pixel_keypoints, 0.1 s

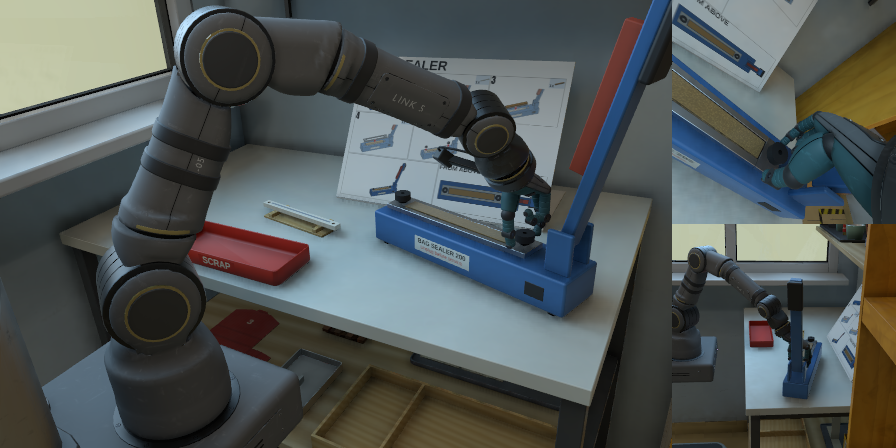R 269 15 835, 7 90 44, 84 -29 46, 26, tips 13 13 105, 12 67 105, 6 36 62. Base. Camera 484, -7 -90 -43

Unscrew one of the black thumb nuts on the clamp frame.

R694392501677517505700505498t500506500i500494500m500500500 B500500500
